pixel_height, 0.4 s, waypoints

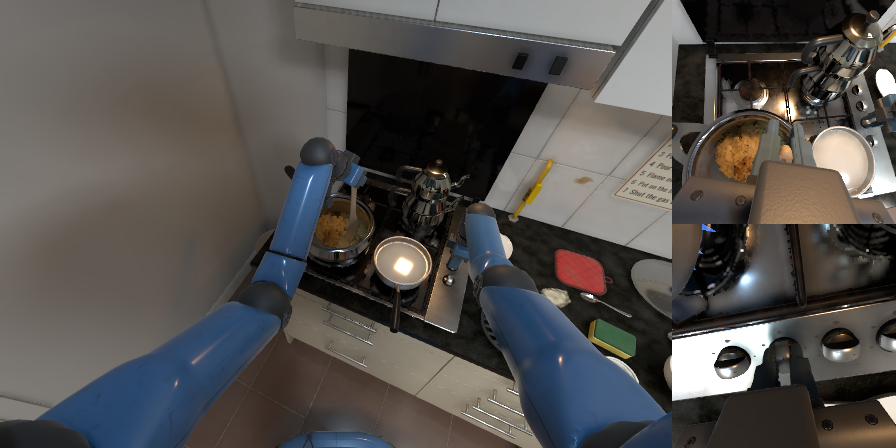R 385 824 530, 0 100 -1, 41 1 91, 16. L 62 546 621, 44 74 52, 77 -1 -64, 14. Base. Head 0 50. Camera 911, 0 77 64, 100 0 0

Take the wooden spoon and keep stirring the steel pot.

R453261087500501500484 L358178365500500500487 B500500500 E501500
